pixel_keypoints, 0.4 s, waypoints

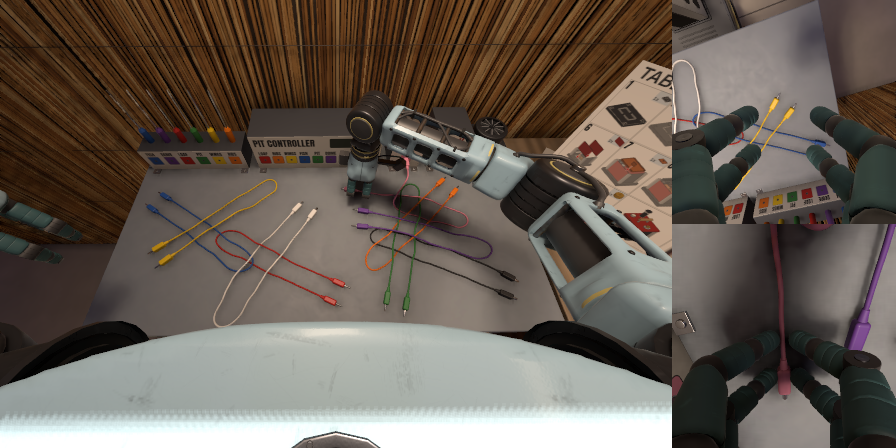R 60 -91 636, 0 45 89, -18 88 -45, 7, tips 18 -11 131, 19 12 131, -19 13 132, -19 -13 132. L -421 23 354, 0 45 89, -95 -27 13, 40, tips 19 28 131, 19 -28 131, -19 -28 131, -19 28 131. Base. Head 0 63. Camera 542, 0 -45 -89

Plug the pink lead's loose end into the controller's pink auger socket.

R527398500523442498521451503t500508500i500493500m500499500r500500499 L112452500195514499225529501t500500500i500500500m500500500r500501500 B500500500
